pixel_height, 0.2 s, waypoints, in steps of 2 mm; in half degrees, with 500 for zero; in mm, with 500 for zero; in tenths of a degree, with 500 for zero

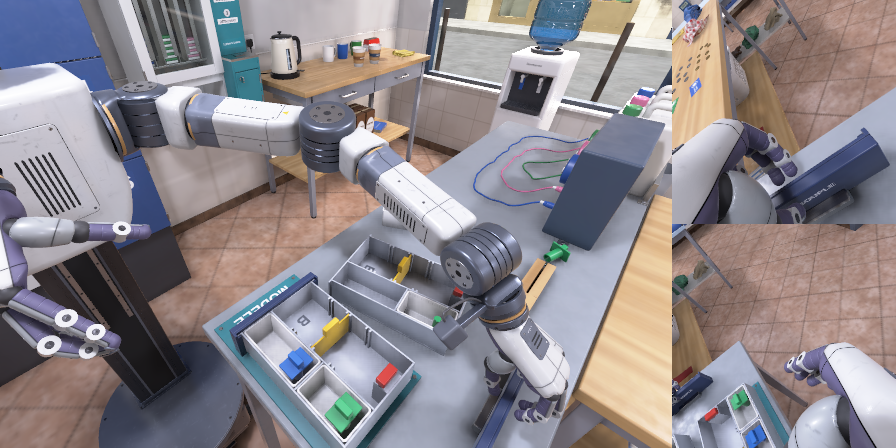R -218 253 223, 79 56 24, 3 36 -93, 96, tips 15 -12 123, 21 106 124, 4 106 125, -13 107 122, -28 104 102. L 242 480 207, 0 100 0, -73 0 68, 24, tips 15 -27 124, 24 -67 125, 6 -66 125, -10 -40 66, -22 -39 60. Base. Camera 1424, 0 62 78, 100 1 0

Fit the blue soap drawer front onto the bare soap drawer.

R122281585 L508397472500500500493t500496501i498503500m498503500r500500500l500500500 B500500500
